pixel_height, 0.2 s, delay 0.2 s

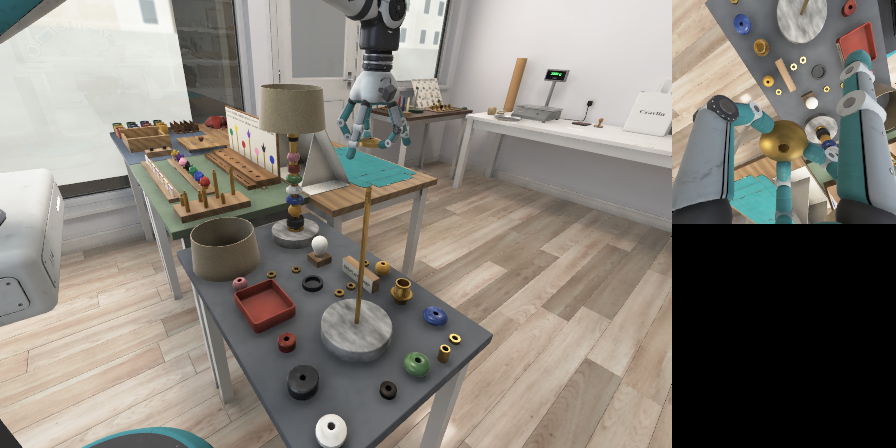R 84 177 704, 0 100 0, -70 0 72, 46, tips 0 -31 133, 99 -32 141, 18 25 133, -18 25 133, -94 -30 144. Base. Camera 528, 2 48 88, 100 -4 0

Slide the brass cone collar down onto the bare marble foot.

R370145363500589500485t500510494i500500500m494493496r506493496l500500500
